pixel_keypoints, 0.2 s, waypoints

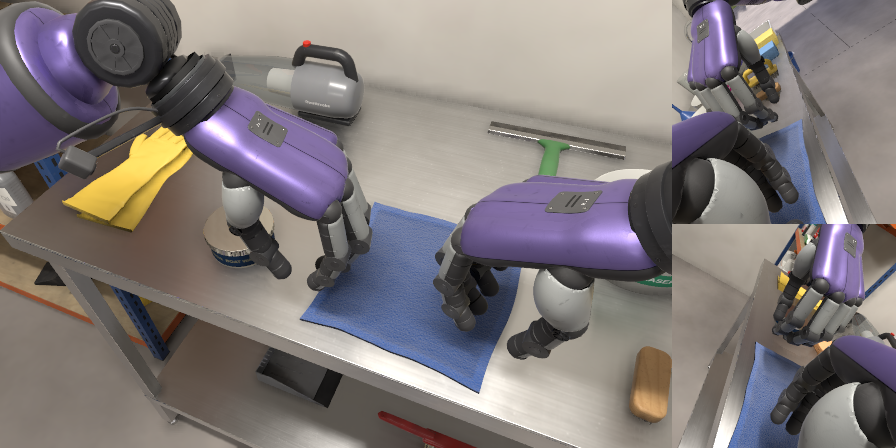R 187 120 594, 4 68 74, -74 -47 47, 40, tips 26 49 217, 37 114 219, 7 115 219, -22 117 213, -48 121 191. L -50 58 666, 3 69 72, -98 -13 17, 25, tips 27 -59 215, 36 -108 218, 7 -113 218, -22 -117 213, -48 -120 191. Camera 620, -4 -69 -73

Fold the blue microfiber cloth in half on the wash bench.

R659584530663696524617650527t500499500i500501500m500500500r500500500l500500500 L471497524456583524500591520t498511503i500493501m500497501r500500500l500500500
